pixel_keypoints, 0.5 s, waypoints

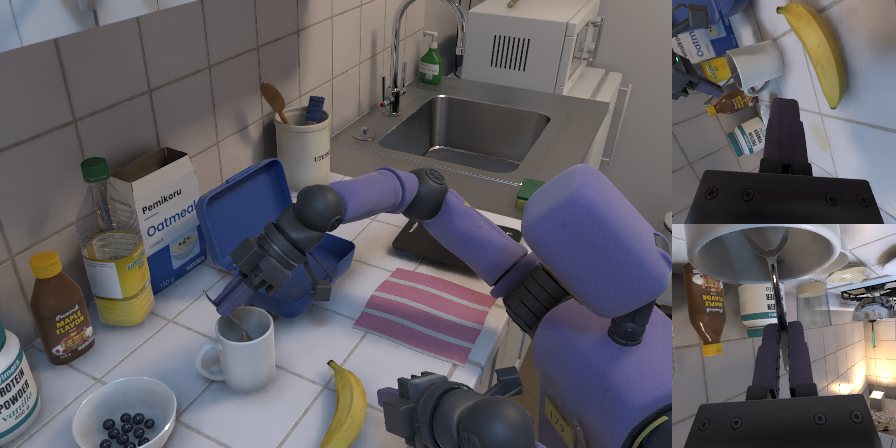R -147 106 795, -70 71 4, 43 47 -77, 7. L 60 199 684, -45 8 89, 13 99 -3, 0. Camera 647, 0 -85 -52

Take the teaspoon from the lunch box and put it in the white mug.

R458553527392632533402660519 L618790500
